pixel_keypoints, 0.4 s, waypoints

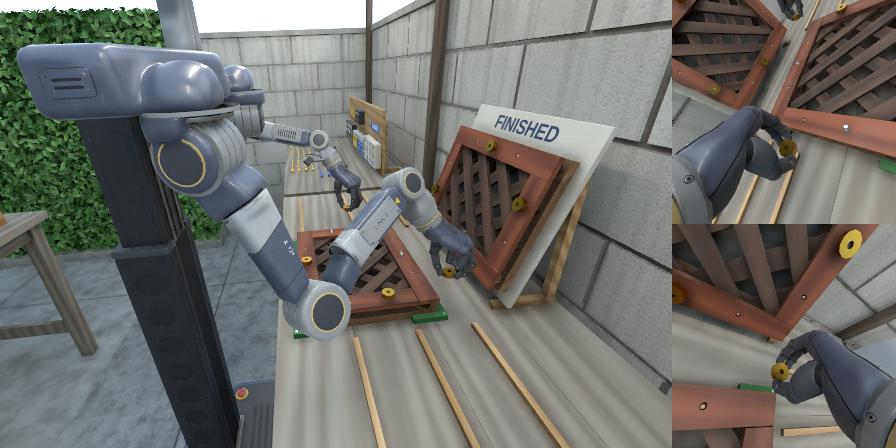R 259 108 745, 4 90 43, 98 4 -19, 21, tips 15 29 124, 24 66 125, 6 64 125, -10 43 56, -22 42 51. L 39 -62 1114, 4 90 44, -82 -22 52, 22, tips 16 -29 124, 24 -65 126, 6 -65 125, -10 -43 56, -22 -42 51. Base. Camera 536, -4 -90 -43

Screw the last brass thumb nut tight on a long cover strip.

R588473617580540599588536621t501512497i499493499m500494498r500500500l500500500 L494435439493487441498490442t502486496i499509498m500504499r500500500l501501500 B500500500
